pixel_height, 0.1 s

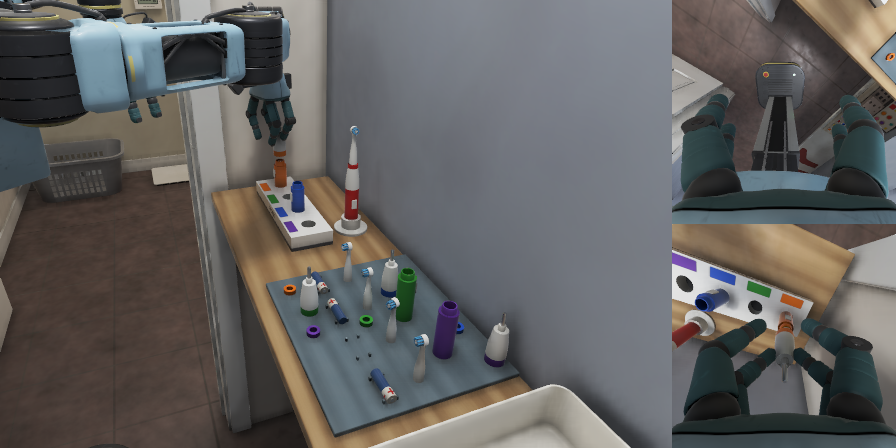R -132 337 1012, 1 100 -1, -66 1 75, 35, tips 19 -26 131, 19 26 131, -19 17 130, -19 -16 130. L -349 217 788, 0 100 0, 83 0 -56, 112, tips 19 66 131, 19 -66 131, -19 -66 131, -19 66 131. Base. Camera 494, 1 48 88, 100 -2 0

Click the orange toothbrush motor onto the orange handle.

R271135154501500500501t500500500i500500500m500481492r500519492 L119104278 B500500500
